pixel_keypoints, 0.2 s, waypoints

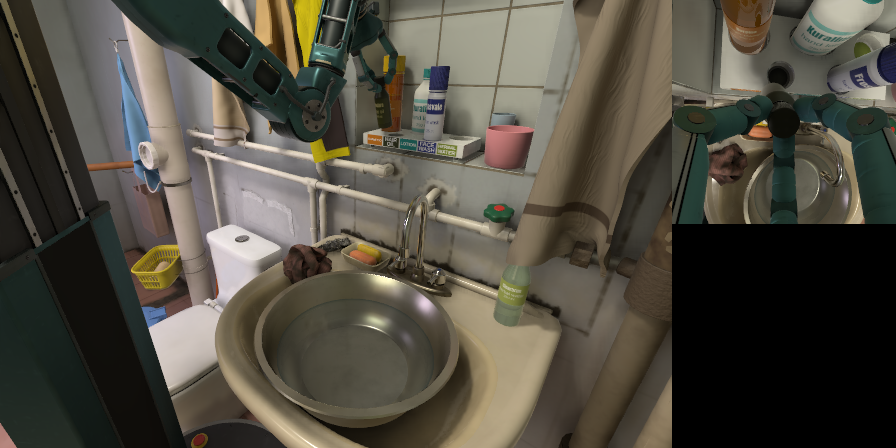R 100 -327 770, 46 63 63, 46 44 -77, 19, tips 0 -19 153, 15 8 152, -15 9 152. Base. Camera 577, -1 -91 -42

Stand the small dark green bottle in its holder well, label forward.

R547208554557289530563290544t500512495i486492493m514492493 B500500500
